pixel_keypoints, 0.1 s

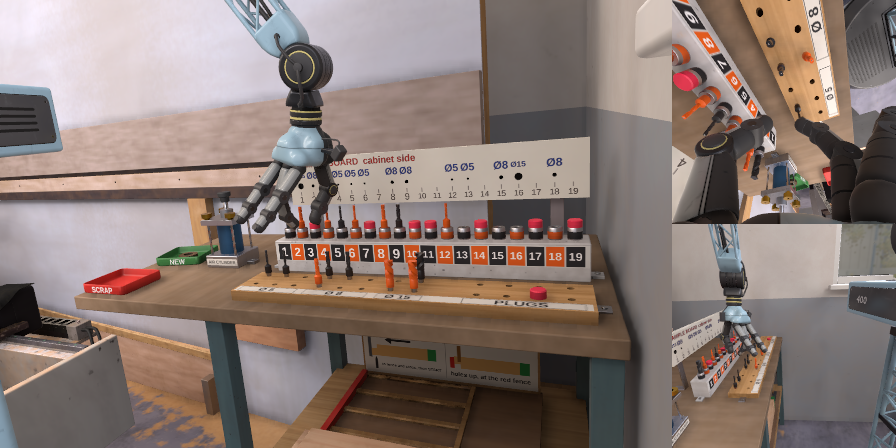R -62 -16 948, -3 95 31, -75 18 -63, 29, tips 0 -27 176, 30 123 159, 0 25 178, -30 123 158. Base. Camera 311, -10 -97 -20

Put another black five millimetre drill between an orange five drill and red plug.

R451416507461502509439509505t500500500i500502498m500500500r500501499 B500500500
